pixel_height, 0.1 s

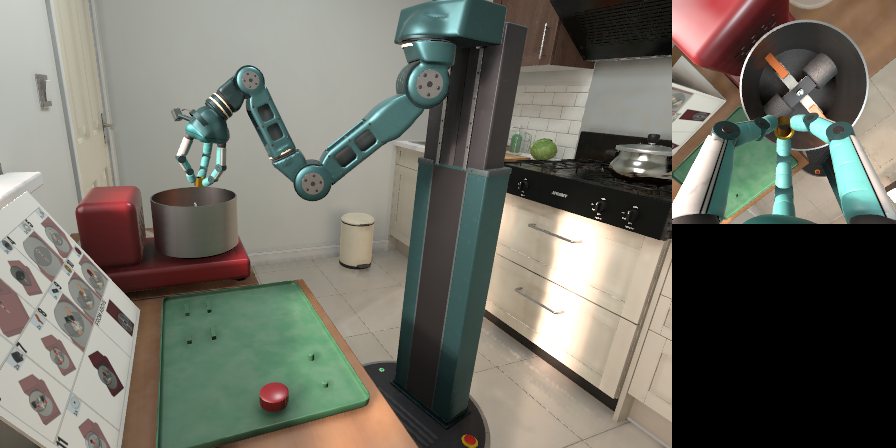R -307 193 902, -24 97 5, 76 15 64, 18, tips 0 -17 152, 15 9 152, -15 9 152. Base. Camera 445, 1 31 95, 100 -4 0

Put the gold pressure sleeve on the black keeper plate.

R195181233501517491485t500510495i489493494m513490492 B500500500
